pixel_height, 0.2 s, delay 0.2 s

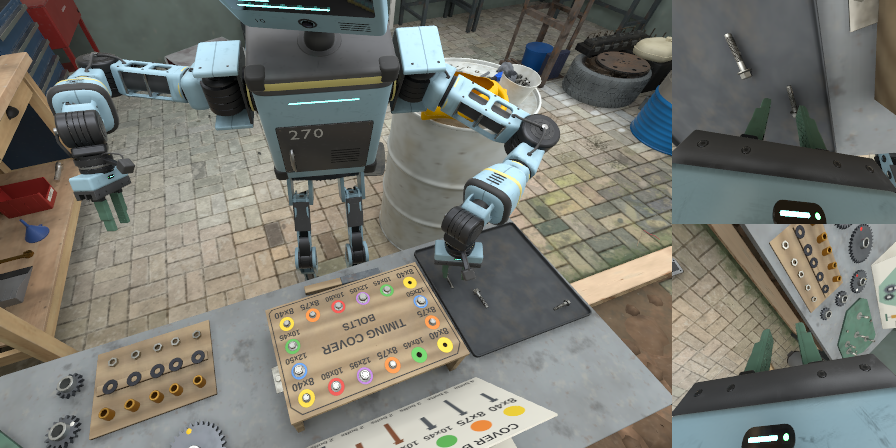R -514 571 494, 5 90 -42, -7 -42 -90, 33. L 307 797 481, 15 99 -2, -96 15 21, 36. Base. Camera 838, -2 77 64, 100 2 0

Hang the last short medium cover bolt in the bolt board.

R116221267 L458271054505539489500 B500500500
